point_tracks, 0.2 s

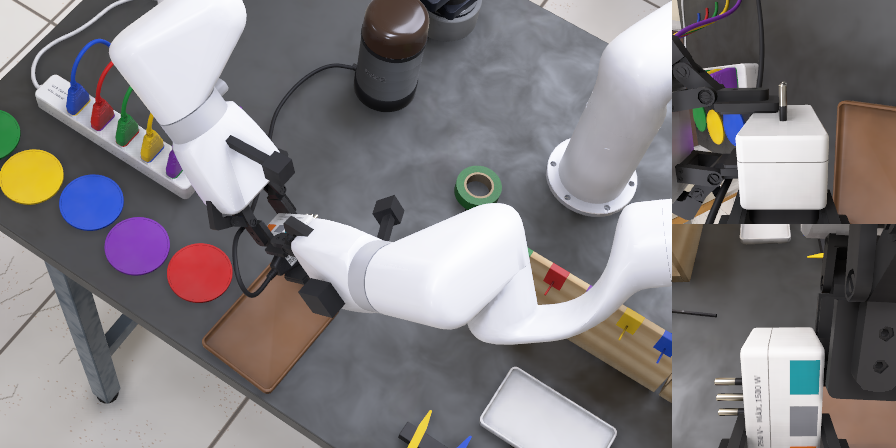R -78 -7 1347, 51 73 46, -60 69 -42, 34. L -47 40 1296, -60 -9 80, 50 74 46, 35. Camera 1313, 7 -47 -88
0: (213.8, 141.7, 1.292)
1: (283.9, 202.2, 1.358)
2: (255.9, 233.1, 1.336)
10: (357.8, 271.1, 1.201)
11: (306.2, 274.7, 1.309)
12: (282.0, 240.6, 1.284)

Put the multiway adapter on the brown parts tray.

0: (214.3, 141.3, 1.293)
1: (279.4, 207.3, 1.355)
2: (261.4, 227.1, 1.340)
10: (356.4, 272.9, 1.199)
11: (300.6, 270.4, 1.303)
12: (285.0, 248.6, 1.287)
